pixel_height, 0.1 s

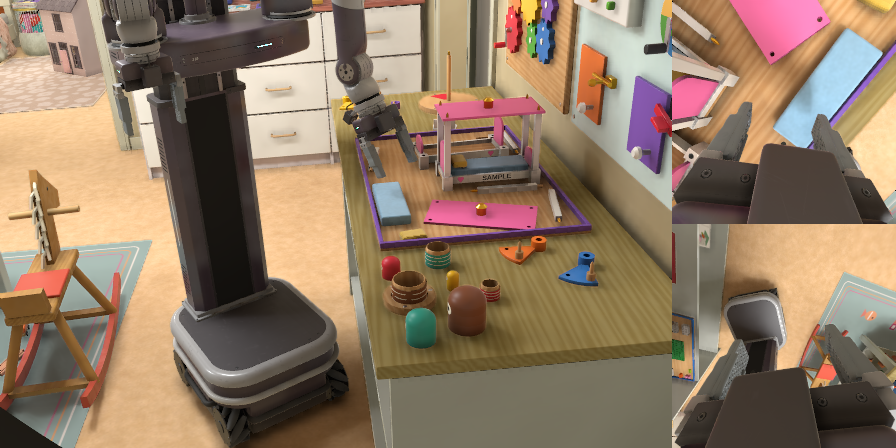R -377 414 1303, 0 100 0, -85 0 -53, 94. L 90 587 1434, 35 90 -26, -85 18 -49, 74. Base. Camera 667, -3 45 89, 100 7 0

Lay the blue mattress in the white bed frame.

R154121253 L392170077511525513500 B500500500
